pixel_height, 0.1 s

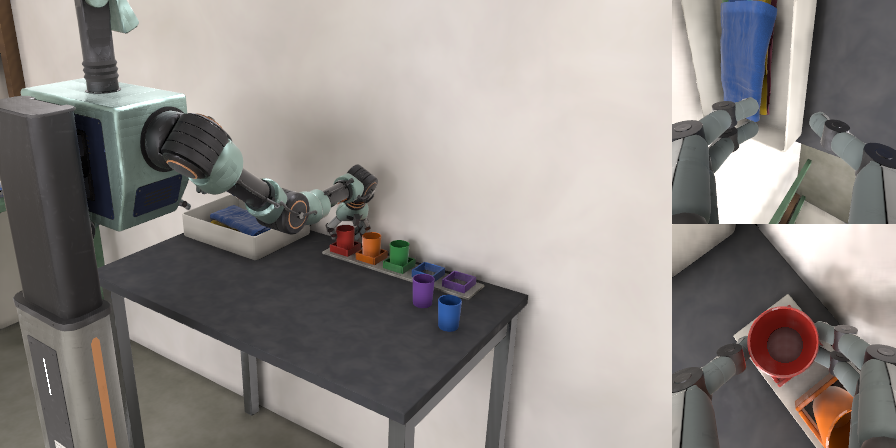R 23 782 1817, -16 85 50, 96 0 30, 48, tips 0 -34 145, 12 32 147, -12 31 147. L -412 677 1849, 34 87 37, -52 50 -69, 46, tips 0 32 145, 12 -31 146, -12 -31 147. Base. Camera 844, 0 38 92, 100 1 0

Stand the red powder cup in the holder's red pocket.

R345233062500500500508t500495500i500506500m500506500 L193196167500500500499t500500500i500500500m500501500 B500500500
